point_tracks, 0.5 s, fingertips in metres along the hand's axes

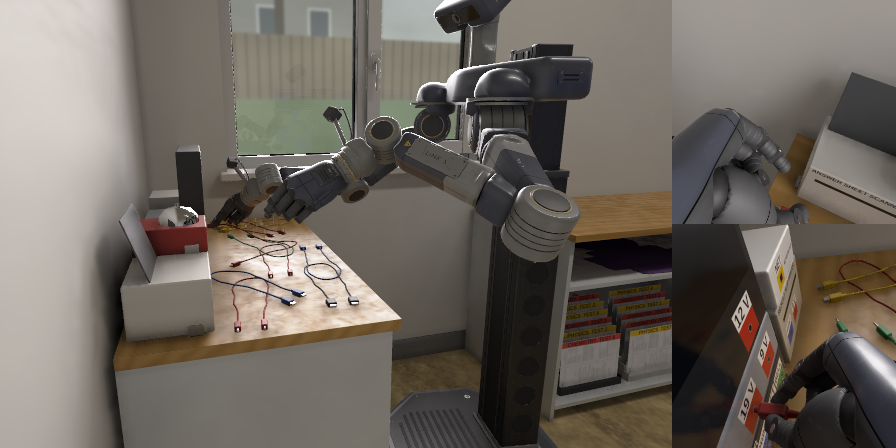R -356 -1 1349, -70 72 -1, -18 -16 97, 1, tips 15 35 123, 17 57 125, 6 45 63, -10 43 55, -22 42 51. L -108 -24 864, -61 57 55, 56 -19 81, 18, tips 15 -24 124, 16 -70 125, 6 -43 75, -10 -40 66, -22 -39 60. Base. Camera 1175, 0 -97 -23
0: (242.4, 193.2, 1.350)
1: (213.6, 223.1, 1.339)
2: (214.1, 222.0, 1.359)
3 thumb: (0.015, 0.035, 0.123)
4 index: (0.017, 0.057, 0.125)
5 middle: (0.006, 0.045, 0.063)
6 ring: (-0.010, 0.043, 0.055)
7 little: (-0.022, 0.042, 0.051)
10: (314.7, 169.5, 0.798)
11: (284.1, 208.6, 0.880)
12: (270.7, 211.9, 0.849)
13 thumb: (0.015, -0.024, 0.124)
14 index: (0.016, -0.070, 0.125)
15 middle: (0.006, -0.043, 0.075)
16 ring: (-0.010, -0.040, 0.066)
17 little: (-0.022, -0.039, 0.060)
base: (0.000, 0.000, 0.000)

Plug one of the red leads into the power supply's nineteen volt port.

0: (243.9, 197.4, 1.349)
1: (211.3, 223.6, 1.334)
2: (212.0, 222.6, 1.354)
3 thumb: (0.022, 0.072, 0.105)
4 index: (0.024, 0.020, 0.103)
6 ring: (-0.010, 0.043, 0.056)
7 little: (-0.021, 0.041, 0.051)
10: (314.5, 169.7, 0.798)
11: (283.9, 208.8, 0.879)
12: (270.5, 212.1, 0.848)
13 thumb: (0.015, -0.023, 0.124)
14 index: (0.015, -0.070, 0.125)
17 little: (-0.021, -0.039, 0.060)
